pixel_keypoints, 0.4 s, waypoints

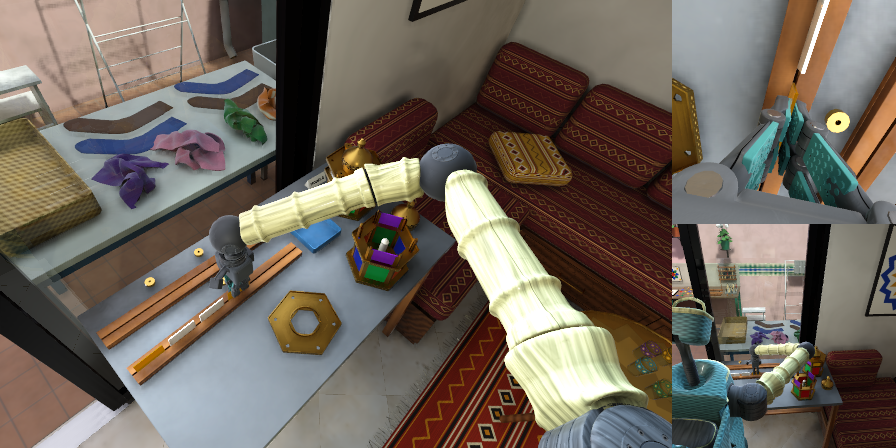R -263 168 986, -12 63 77, -74 -58 35, 2. Base. Camera 948, 13 -62 -77

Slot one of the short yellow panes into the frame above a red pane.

R401539468406580472403576469 B500500500
